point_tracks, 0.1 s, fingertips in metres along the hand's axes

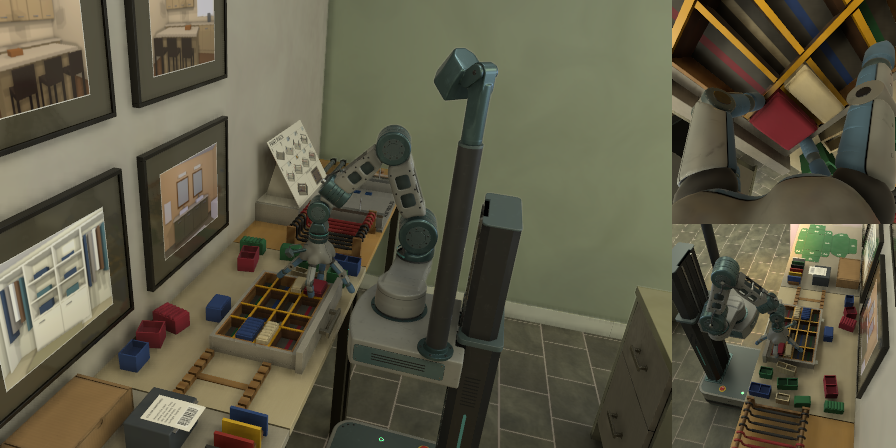R -63 191 1764, -6 90 42, 27 -39 88, 75, tips 0 -47 158, 119 0 143, 0 47 157, -115 0 145. Base. Camera 1749, 7 -91 -41
0: (316.7, 250.1, 1.714)
1: (310.2, 291.5, 1.722)
2: (319.2, 276.7, 1.806)
3 thumb: (0.000, -0.047, 0.158)
4 index: (0.119, 0.000, 0.143)
5 middle: (0.000, 0.047, 0.157)
6 ring: (-0.115, 0.000, 0.145)
base: (0.000, 0.000, 0.000)

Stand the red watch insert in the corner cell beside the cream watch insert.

0: (316.8, 248.7, 1.712)
1: (309.9, 290.7, 1.718)
2: (319.6, 275.1, 1.807)
3 thumb: (0.000, -0.050, 0.158)
4 index: (0.120, 0.000, 0.142)
5 middle: (0.000, 0.050, 0.157)
6 ring: (-0.116, 0.000, 0.145)
